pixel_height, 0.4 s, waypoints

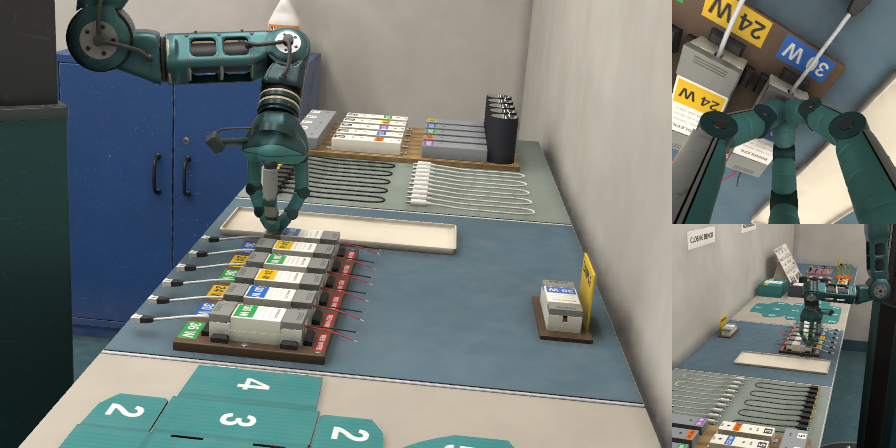R -69 405 1368, 1 100 0, 12 0 99, 0, tips 0 -6 153, 6 3 153, -7 4 152. Base. Camera 462, 1 28 96, 100 -5 0

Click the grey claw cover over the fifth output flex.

R273218061501501501501t500507497i490494496m507496496 B500500500
